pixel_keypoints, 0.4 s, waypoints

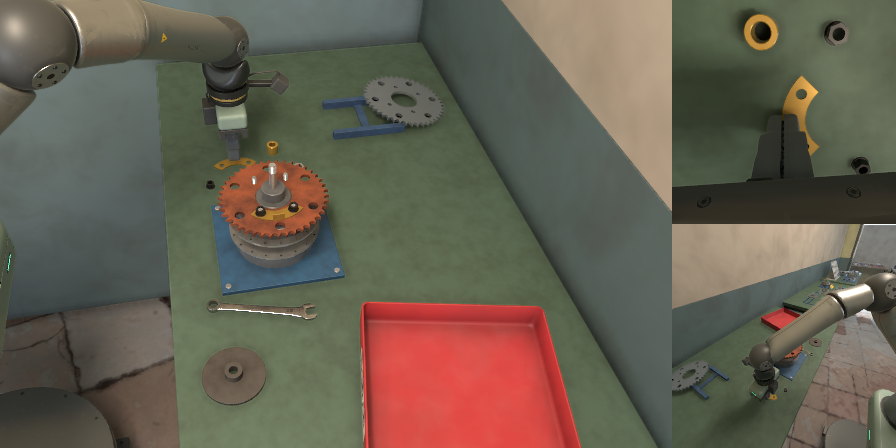R -185 -130 1159, -5 69 72, 22 71 -66, 0. Camera 777, 4 -69 -73

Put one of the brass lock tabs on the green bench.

R393310501396383505398402496
